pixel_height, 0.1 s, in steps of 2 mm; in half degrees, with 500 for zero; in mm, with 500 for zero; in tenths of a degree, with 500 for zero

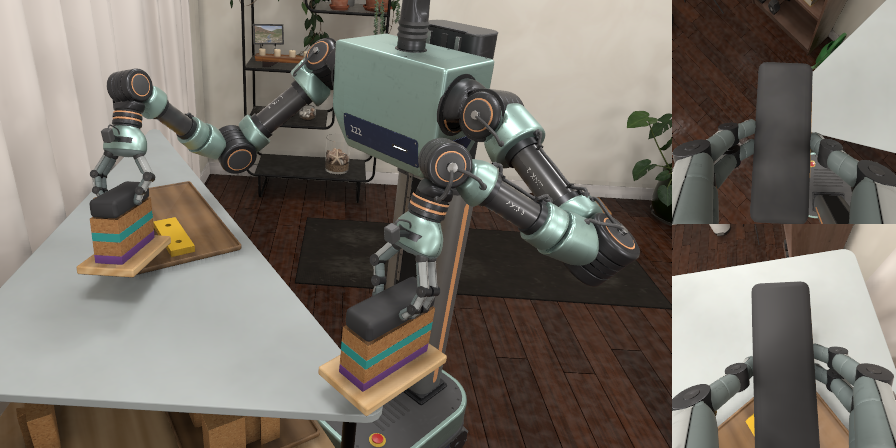R -422 543 1056, -2 86 -51, -99 4 10, 51, tips 0 -34 145, 12 34 146, -12 34 146. L 122 540 734, -26 94 -24, -66 1 75, 51, tips 0 33 144, 12 -35 146, -12 -35 147. Base. Camera 1546, 3 48 87, 100 -5 0

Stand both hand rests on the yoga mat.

R131185503500519496485t500540483i500467489m500467489 L393297504500500500485t500461484i500534490m500534490 B500500500
